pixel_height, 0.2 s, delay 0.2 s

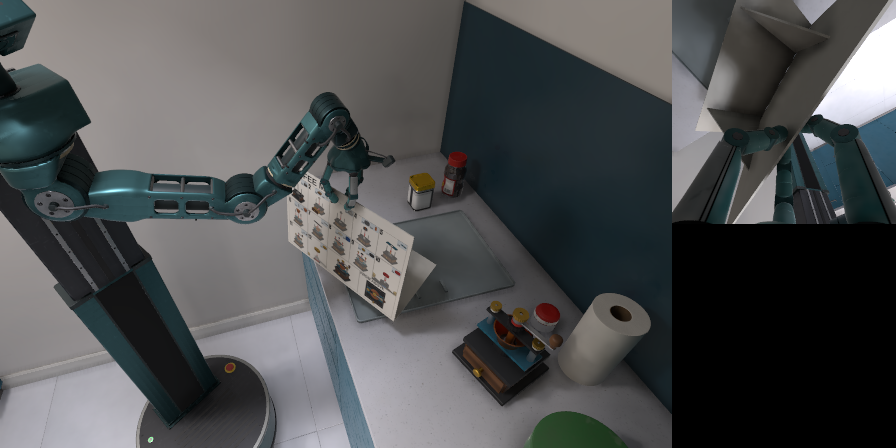R -4 620 752, -11 99 -12, -69 -16 -71, 17, tips 0 -4 148, 20 11 153, -20 12 152. Base. Camera 991, -3 68 73, 100 4 0

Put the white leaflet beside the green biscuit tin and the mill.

R344198372500500500485t500507496i498497499m502496499 B612489383
